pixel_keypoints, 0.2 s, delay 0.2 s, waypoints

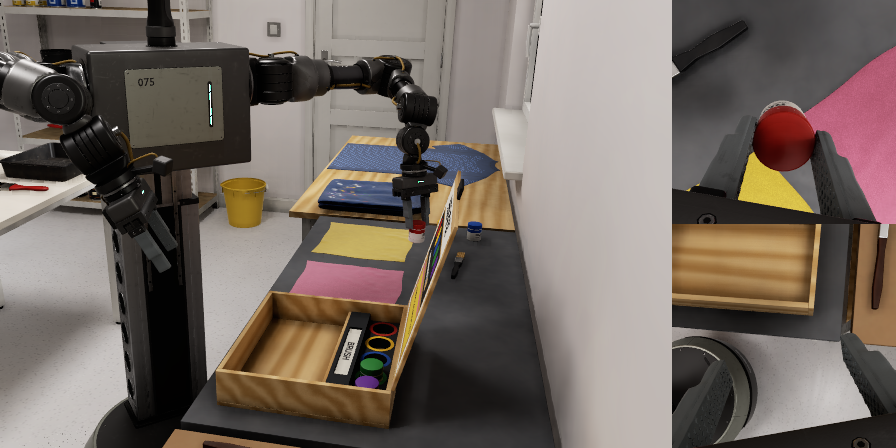R -283 48 1083, 45 82 36, 11 35 -93, 80. L 208 -5 1664, 8 98 19, -86 16 -48, 41. Base. Camera 693, 2 -94 -34

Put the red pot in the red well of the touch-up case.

R290452500334525499326558499 L570443442563519443581514440 B500500500
